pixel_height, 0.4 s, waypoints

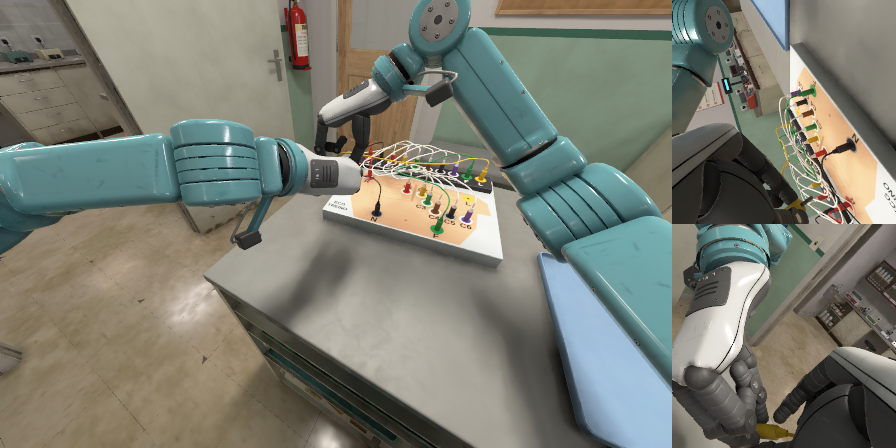R 2 197 362, -12 99 -1, -99 -12 8, 11, tips 16 28 124, 16 65 126, 6 44 75. L -2 213 346, 0 50 86, -100 0 0, 0, tips 16 -36 124, 16 -58 125, 6 -45 63. Base. Head 0 43. Camera 390, 0 68 73, 100 0 0

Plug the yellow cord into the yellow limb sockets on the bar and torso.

R336165193500500500492t499505500i500494500m500500500 L334178177500500500499t501490497i501510497m500500501 B500500500 E501500
